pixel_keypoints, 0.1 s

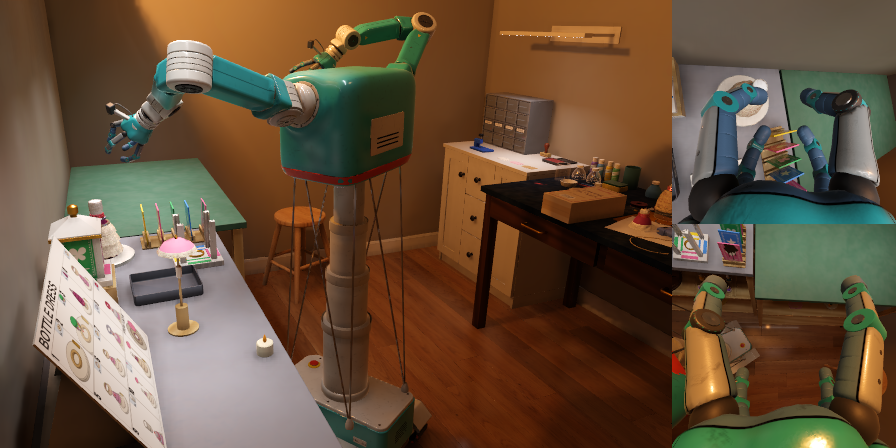R -103 -492 1938, -68 72 13, 20 1 98, 126, tips 0 -73 123, 72 0 123, 0 72 123, -72 0 123. L -598 -206 1512, -74 52 43, -58 -82 -1, 47, tips 0 30 123, 30 0 123, 0 -30 123, -30 0 123. Base. Camera 664, 1 -94 -34

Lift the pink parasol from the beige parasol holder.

R493252500 L308348500274370500290404500t500499500i499500500m500500500r500500500 B500499510
